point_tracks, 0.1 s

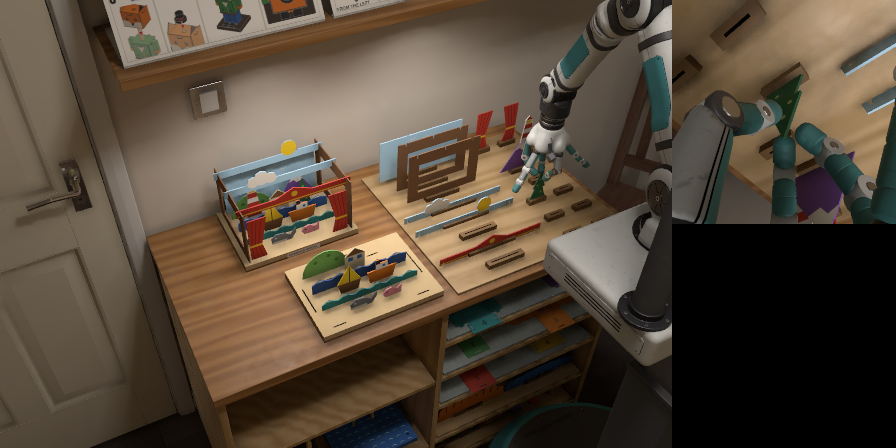R 536 -133 1809, 4 75 66, -44 -58 69, 17, tips 0 -16 146, 112 -36 130, 10 13 146, -9 13 147, -111 -36 131. Base. Camera 1213, -3 -75 -66
0: (548.4, 133.2, 1.730)
1: (545.3, 175.6, 1.796)
2: (536.2, 168.1, 1.822)
3: (0.000, -0.016, 0.146)
4: (0.112, -0.036, 0.130)
5: (0.010, 0.013, 0.146)
6: (-0.009, 0.013, 0.147)
7: (-0.111, -0.036, 0.131)
base: (0.000, 0.000, 0.000)

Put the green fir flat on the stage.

0: (547.1, 139.8, 1.744)
1: (543.0, 180.7, 1.813)
2: (536.1, 174.9, 1.832)
3: (0.000, -0.011, 0.146)
4: (0.114, -0.037, 0.128)
5: (0.008, 0.011, 0.146)
6: (-0.006, 0.008, 0.146)
7: (-0.113, -0.036, 0.129)
